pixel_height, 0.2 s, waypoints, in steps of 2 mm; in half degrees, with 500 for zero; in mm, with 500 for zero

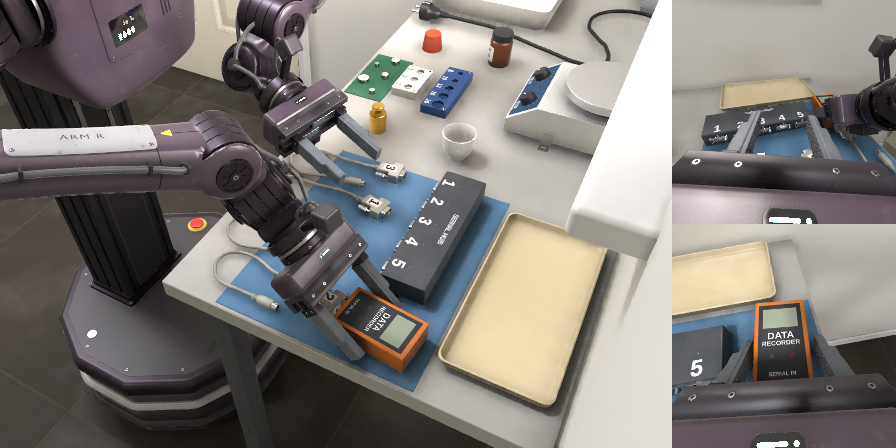R 21 625 444, 61 66 -43, -58 0 -82, 72. L 6 533 635, 67 24 -70, -73 5 -68, 55. Camera 1404, -2 71 70, 100 3 0

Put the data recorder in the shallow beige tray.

R371324389499500500501 L354161436500500500500
